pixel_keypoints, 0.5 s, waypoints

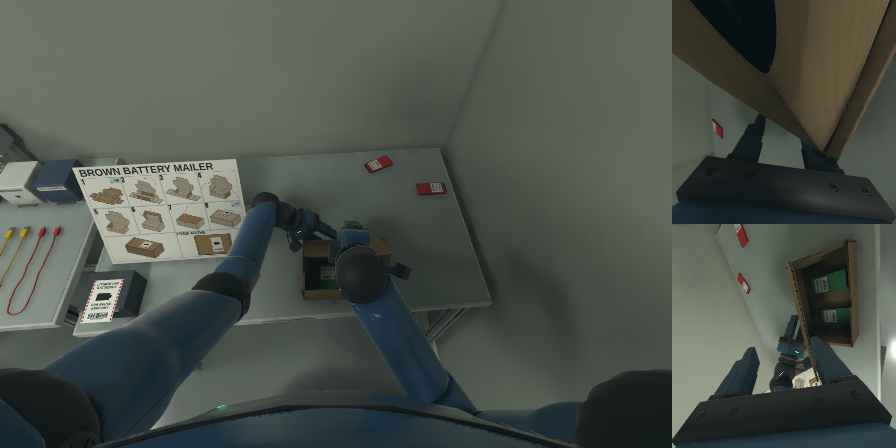R 28 41 699, -4 -16 99, -8 98 16, 73. L -31 41 973, 66 38 64, -75 38 55, 50. Base. Head 0 57. Camera 896, 0 -54 -84

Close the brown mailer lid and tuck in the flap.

R512540505509489507510556504 L460498502481527501498515502 B500500500 E500500
